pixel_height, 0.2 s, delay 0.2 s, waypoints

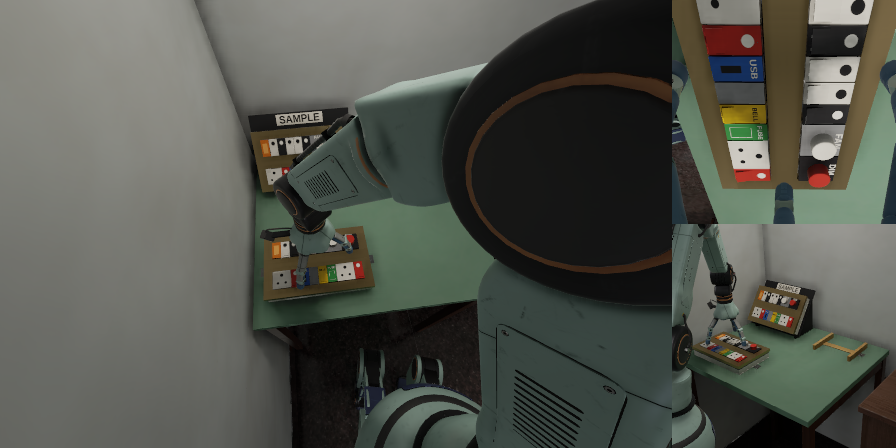R -49 582 253, 0 100 -1, 38 0 92, 142, tips 0 -82 147, 71 41 147, -70 41 147. Base. Camera 666, 0 87 50, 100 0 0

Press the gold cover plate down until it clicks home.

R315256061501500498500i499500500m500500500 B500500500
